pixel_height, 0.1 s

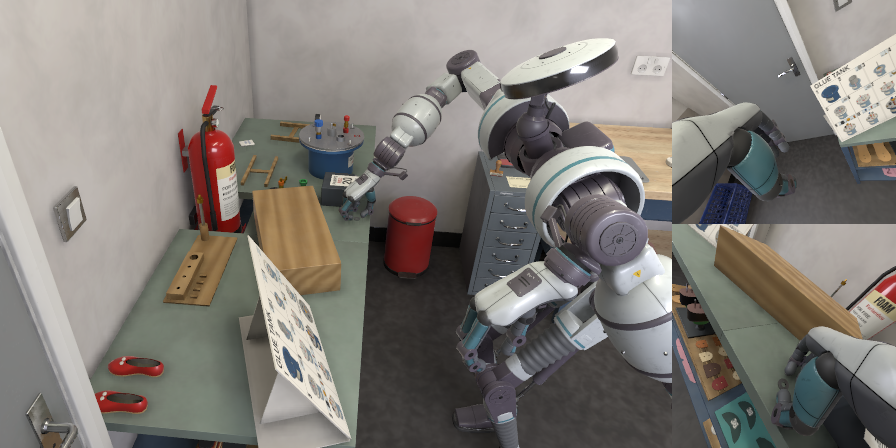R 97 1005 1527, -4 100 -2, -89 -5 -45, 14, tips 24 34 133, 26 83 135, 8 54 93. L 262 623 580, 0 100 0, 95 0 33, 40, tips 21 -27 153, 30 -88 155, 6 -88 154. Base. Camera 1006, 2 56 83, 100 -3 0

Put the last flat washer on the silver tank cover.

R355218000500500500501t500500500i500500500m500500500 L490349383500500500501t500500500i500500500 B500500500
